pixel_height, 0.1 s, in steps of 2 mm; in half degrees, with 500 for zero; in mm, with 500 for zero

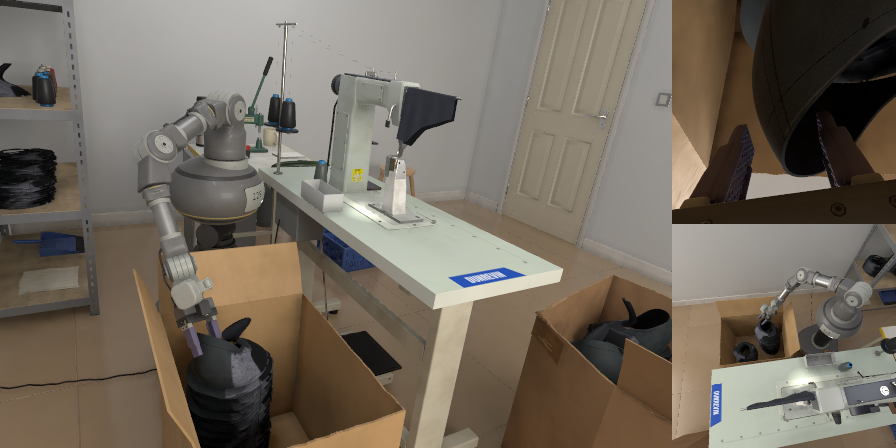R -262 736 1024, 45 76 -47, 60 14 79, 57. Camera 1250, 3 34 94, 100 -10 0

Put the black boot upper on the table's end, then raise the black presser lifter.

R207347257500500500465
